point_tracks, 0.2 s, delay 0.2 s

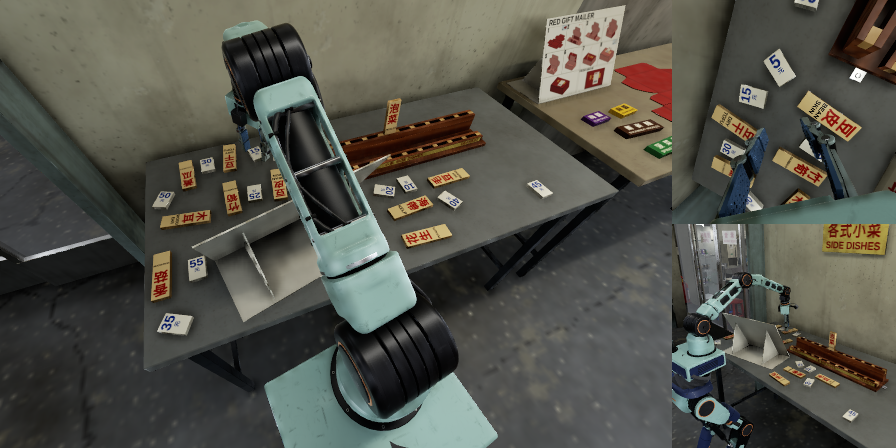R -244 -227 870, -13 49 86, 87 48 -15, 59. Base. Camera 1459, 0 -60 -80
0: (249.4, 116.2, 0.767)
1: (243.9, 142.7, 0.876)
2: (265.3, 154.1, 0.865)
base: (0.000, 0.000, 0.000)

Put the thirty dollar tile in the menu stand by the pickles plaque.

0: (207.1, 131.4, 0.784)
1: (206.0, 152.0, 0.894)
2: (232.2, 151.6, 0.905)
